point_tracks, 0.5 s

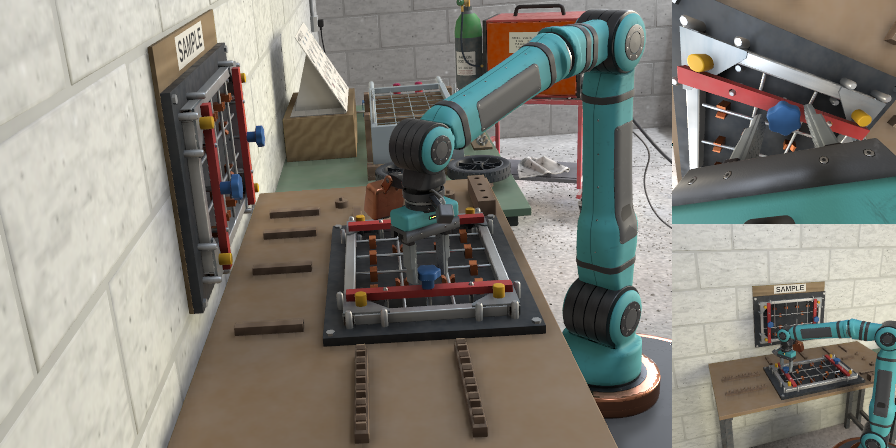R 158 81 1432, 8 93 35, -85 25 -46, 54. Camera 663, -8 -94 -34
0: (423.2, 204.7, 1.390)
1: (443.4, 264.4, 1.449)
2: (409.1, 276.1, 1.415)

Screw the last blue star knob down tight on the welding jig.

0: (423.8, 204.6, 1.390)
1: (427.3, 261.7, 1.465)
2: (425.8, 279.1, 1.397)
